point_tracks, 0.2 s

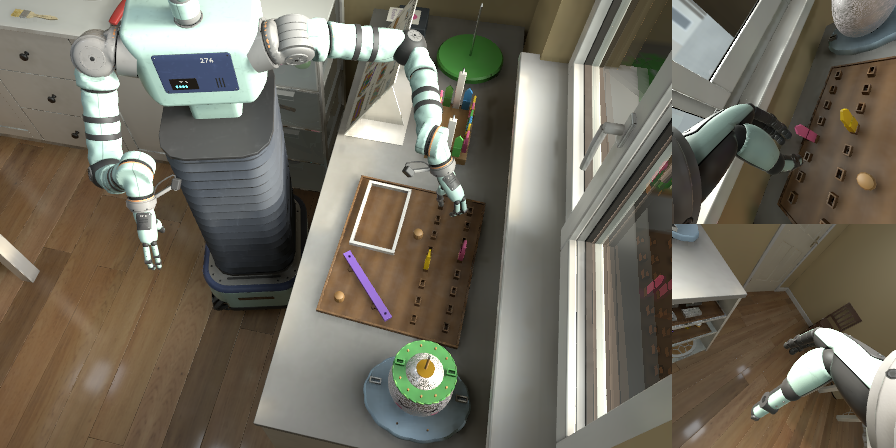R -424 57 1346, 3 52 85, 3 85 -52, 81, tips 13 -10 103, 18 89 104, 3 90 105. L 286 -42 1441, 0 50 86, -69 -62 36, 26, tips 13 -20 105, 17 -58 105, 3 -59 106. Base. Camera 1405, -3 -52 -85
0: (142.5, 220.5, 1.243)
1: (161.1, 228.7, 1.372)
2: (155.6, 265.4, 1.319)
3: (0.013, -0.010, 0.103)
4: (0.018, 0.089, 0.104)
5: (0.003, 0.090, 0.105)
10: (454.8, 180.3, 1.337)
11: (439.5, 201.4, 1.450)
12: (453.3, 212.3, 1.433)
13: (0.013, -0.020, 0.105)
14: (0.017, -0.058, 0.105)
15: (0.003, -0.059, 0.106)
base: (0.000, 0.000, 0.000)

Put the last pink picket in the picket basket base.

0: (142.5, 220.6, 1.243)
1: (161.1, 228.7, 1.372)
2: (155.7, 265.5, 1.320)
10: (461.9, 188.8, 1.333)
11: (445.9, 210.9, 1.443)
12: (461.4, 219.9, 1.429)
13: (0.013, -0.021, 0.105)
